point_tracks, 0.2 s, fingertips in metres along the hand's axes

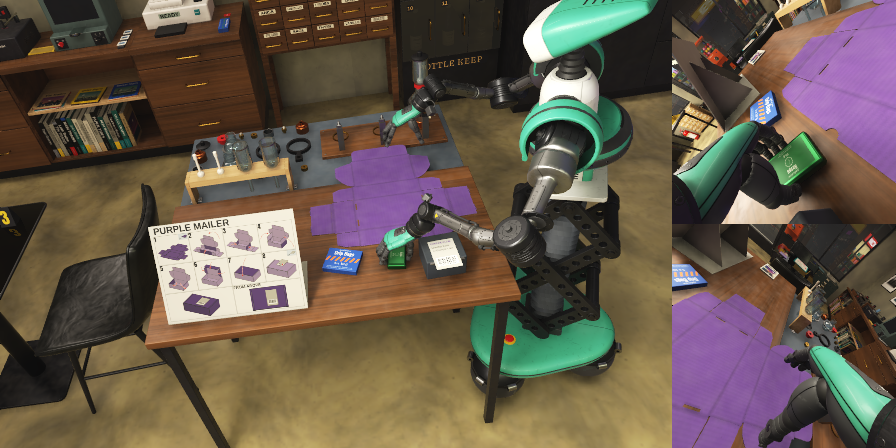R 233 -280 1881, 12 73 68, -99 5 13, 96, tips 15 -12 123, 21 106 124, 4 106 125, -13 107 122, -28 104 102. L 190 101 1711, 10 75 65, 98 5 -20, 54, tips 15 -13 125, 21 -82 126, 4 -81 125, -13 -80 122, -28 -90 109. Base. Camera 2069, -12 -73 -67
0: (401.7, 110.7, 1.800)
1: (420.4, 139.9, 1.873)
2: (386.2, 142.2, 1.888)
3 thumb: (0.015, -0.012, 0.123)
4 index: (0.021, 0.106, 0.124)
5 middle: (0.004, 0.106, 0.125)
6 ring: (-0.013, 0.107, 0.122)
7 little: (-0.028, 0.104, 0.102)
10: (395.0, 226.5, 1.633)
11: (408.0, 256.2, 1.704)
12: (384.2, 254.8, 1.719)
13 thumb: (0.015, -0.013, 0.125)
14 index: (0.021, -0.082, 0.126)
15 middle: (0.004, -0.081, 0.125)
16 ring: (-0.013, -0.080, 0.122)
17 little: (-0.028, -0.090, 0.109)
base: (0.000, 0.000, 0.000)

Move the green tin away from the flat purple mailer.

0: (400.6, 118.5, 1.796)
1: (419.3, 147.4, 1.870)
2: (385.0, 149.7, 1.885)
10: (394.5, 224.5, 1.619)
11: (405.1, 254.4, 1.691)
12: (386.1, 253.3, 1.703)
13 thumb: (0.015, -0.024, 0.123)
14 index: (0.021, -0.076, 0.126)
15 middle: (0.004, -0.077, 0.125)
16 ring: (-0.012, -0.078, 0.122)
